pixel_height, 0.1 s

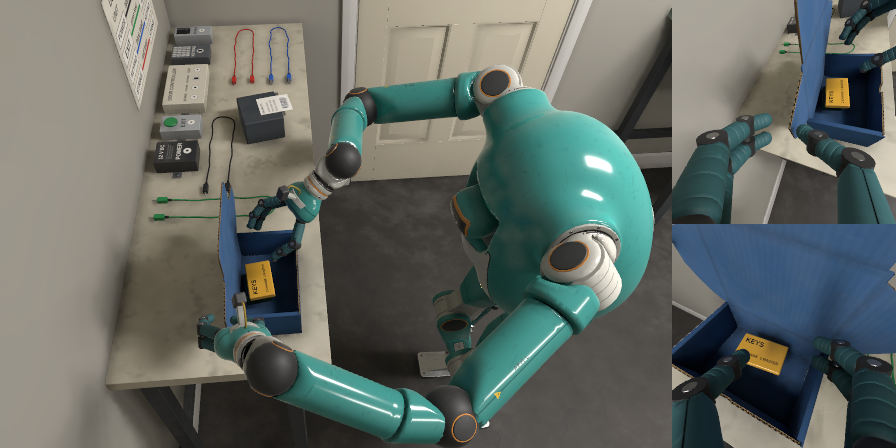R -138 911 684, -69 64 -34, -54 -14 83, 69, tips 0 -47 146, 12 40 147, -12 38 147. L -188 855 453, -46 63 63, 89 28 37, 26, tips 0 22 145, 12 -21 147, -12 -21 147. Base. Camera 1047, 1 78 62, 100 -1 0

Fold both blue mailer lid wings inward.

R262222148503481502482t500509500i500488500m500488500 L223323192500500500499t500500501i500500500m500500500 B500500500
